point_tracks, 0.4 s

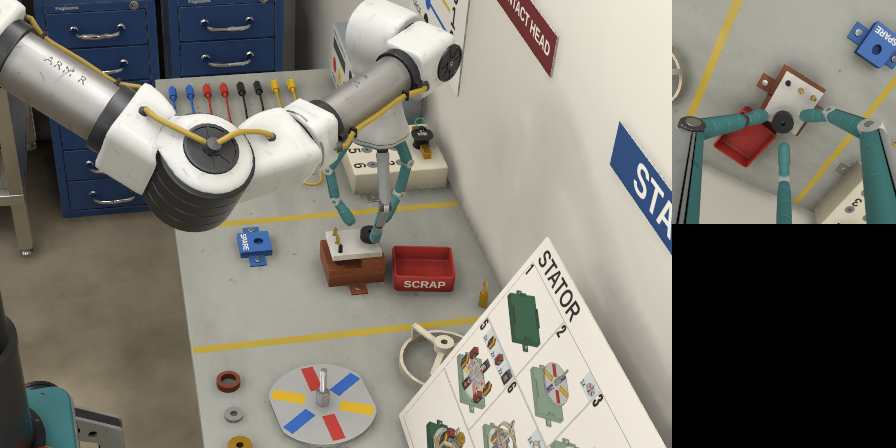R 48 -2 1557, -4 79 61, -20 -60 77, 43, tips 0 -28 200, 24 14 200, -24 14 200. Base. Camera 1018, 4 -80 -60
0: (374.7, 149.3, 1.485)
1: (374.7, 235.2, 1.533)
2: (364.5, 207.9, 1.582)
3: (0.000, -0.028, 0.200)
4: (0.024, 0.014, 0.200)
5: (-0.024, 0.014, 0.200)
base: (0.000, 0.000, 0.000)

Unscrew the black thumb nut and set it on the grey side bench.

0: (374.1, 158.2, 1.490)
1: (364.9, 243.2, 1.539)
2: (373.8, 216.1, 1.588)
4: (0.025, 0.014, 0.200)
5: (-0.025, 0.014, 0.200)
